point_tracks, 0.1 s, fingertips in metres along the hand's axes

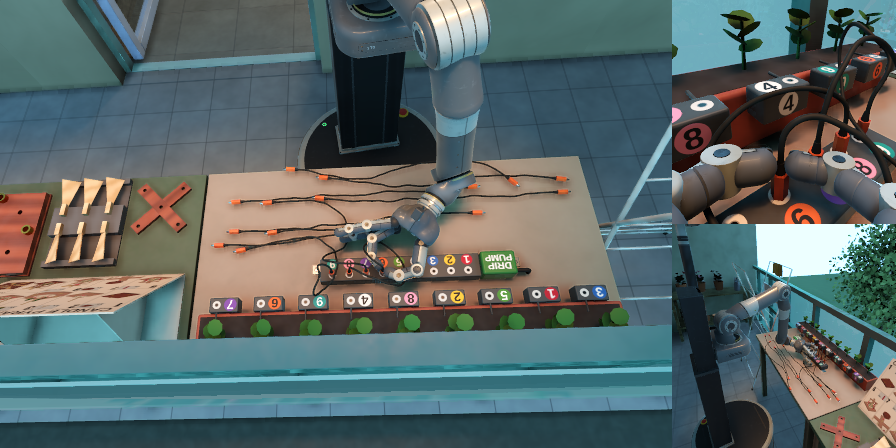R 101 106 988, -62 78 -8, -76 -57 31, 5, tips 0 -17 158, 30 125 157, 0 11 161, -30 124 157. Base. Camera 1009, -7 -41 -91
0: (411.5, 228.3, 0.998)
1: (383.9, 273.2, 0.984)
2: (375.3, 266.6, 0.992)
3 thumb: (0.000, -0.017, 0.158)
4 index: (0.030, 0.125, 0.157)
5 middle: (0.000, 0.011, 0.161)
6 ring: (-0.030, 0.124, 0.157)
base: (0.000, 0.000, 0.000)

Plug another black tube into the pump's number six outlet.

0: (411.3, 229.0, 1.003)
1: (383.1, 273.0, 0.989)
2: (376.1, 267.8, 0.996)
3 thumb: (0.000, -0.010, 0.155)
4 index: (0.030, 0.120, 0.161)
5 middle: (0.000, 0.001, 0.155)
6 ring: (-0.030, 0.119, 0.161)
